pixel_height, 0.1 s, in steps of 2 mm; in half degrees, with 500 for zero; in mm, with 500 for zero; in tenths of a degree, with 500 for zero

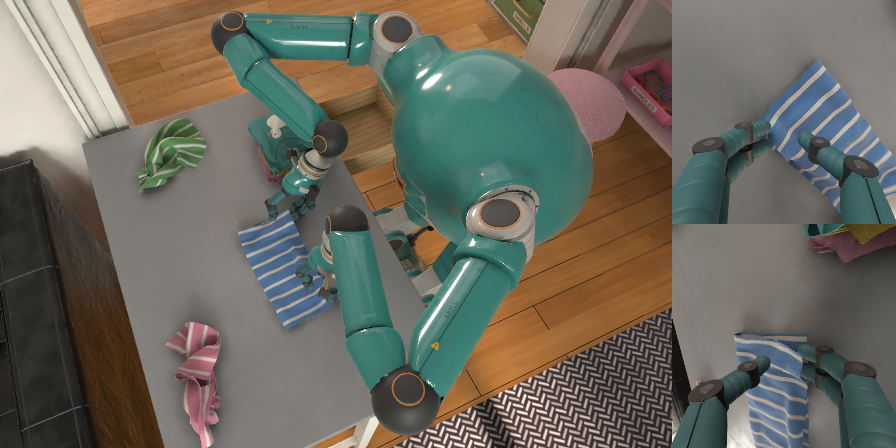R -99 1002 596, -43 88 -19, 78 47 42, 29, tips 0 -24 145, 12 23 146, -12 22 146. L -13 1003 420, -19 98 -8, -94 -16 29, 29, tips 0 24 146, 12 -22 146, -12 -22 147. Base. Camera 1740, 2 87 50, 100 -2 0

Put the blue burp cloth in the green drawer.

R283212370501500498499t500501500i500499500m500500500 L321288369501500499501t500500500i500500500m500500500
